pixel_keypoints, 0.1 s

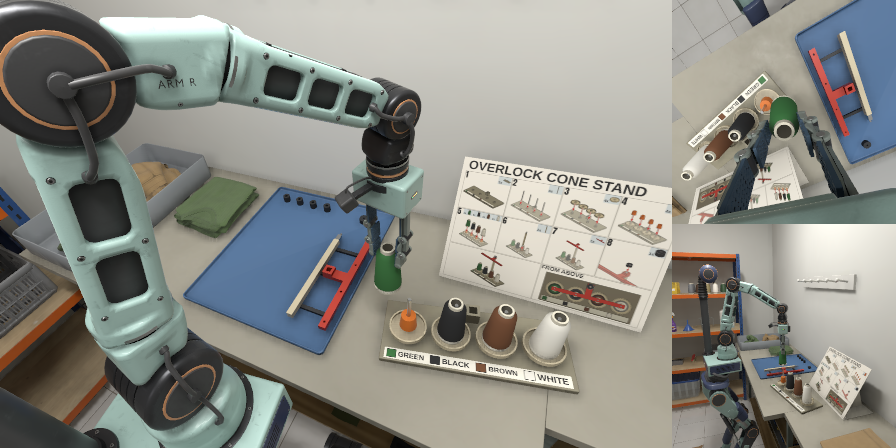R 96 48 676, 10 72 69, -78 -37 50, 43. Base. Camera 757, -11 -72 -68

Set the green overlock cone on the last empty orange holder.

R571475462584560467556539466 B500500500
